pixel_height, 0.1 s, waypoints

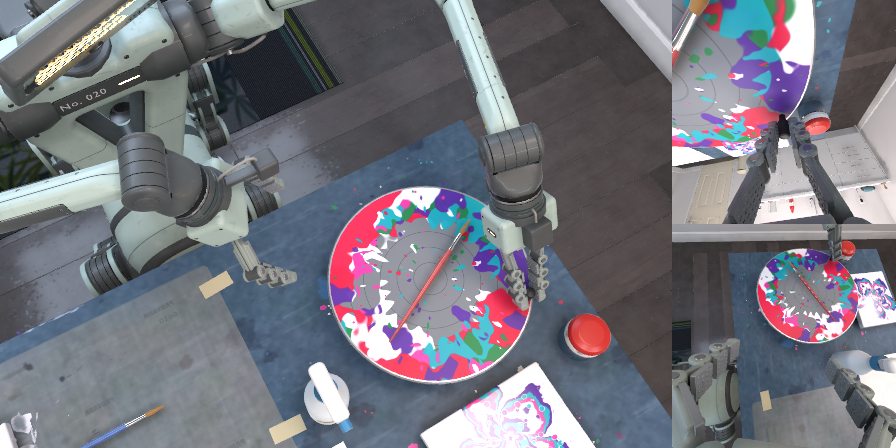R -68 784 301, 50 87 8, 15 0 -99, 116. L 272 887 250, 26 84 -48, 88 0 48, 16. Camera 988, 0 93 37, 100 0 0

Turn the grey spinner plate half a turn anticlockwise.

R283231204500499500499 L508224101501500501498
